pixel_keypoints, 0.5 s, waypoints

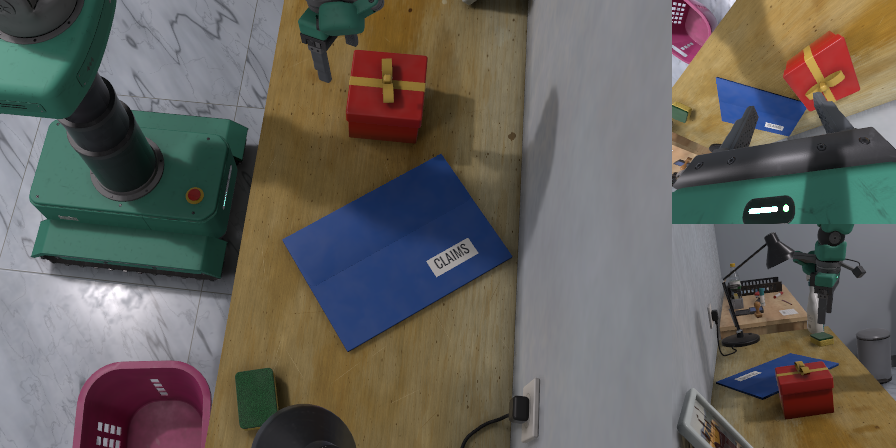R 4 -278 1279, 13 53 84, 50 -77 40, 78. Camera 1333, -3 -36 -93

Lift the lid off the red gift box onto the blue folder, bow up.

R511160530502272521541236512
